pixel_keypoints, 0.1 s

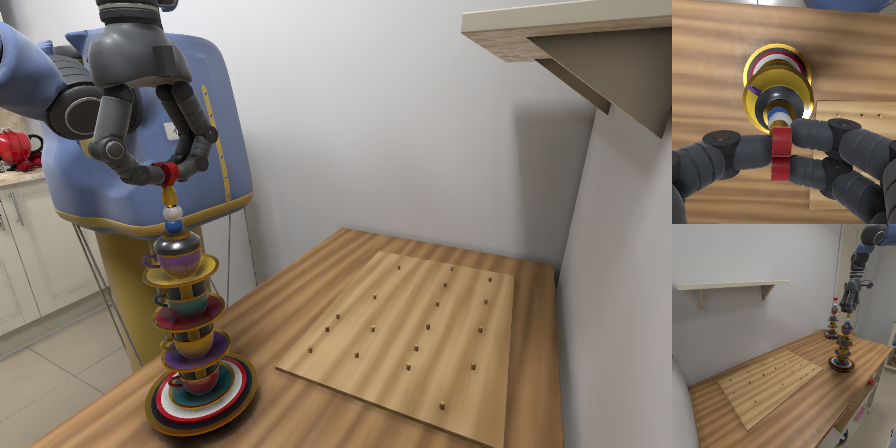R -216 -57 467, 5 93 37, 48 -35 81, 7, tips 0 -17 159, 15 12 160, -15 12 160. Base. Camera 475, -1 -94 -35

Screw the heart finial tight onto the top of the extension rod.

R311285505325436512341431489t500507497i500495497m500494497 B500500500
